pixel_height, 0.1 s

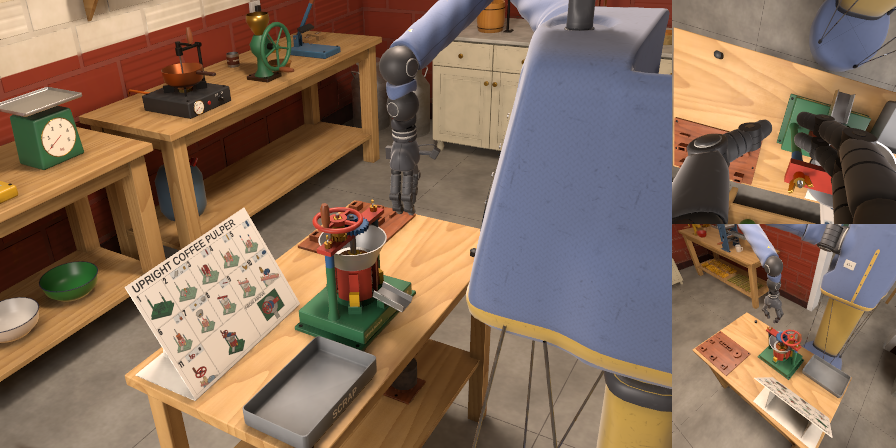R 134 795 1588, 4 100 3, -36 5 -93, 30, tips 0 -27 176, 15 26 178, -15 25 178. Base. Camera 1057, -3 47 88, 100 6 0

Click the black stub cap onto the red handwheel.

R420205234500499500500t500500500i500500500m500500500 B500500500
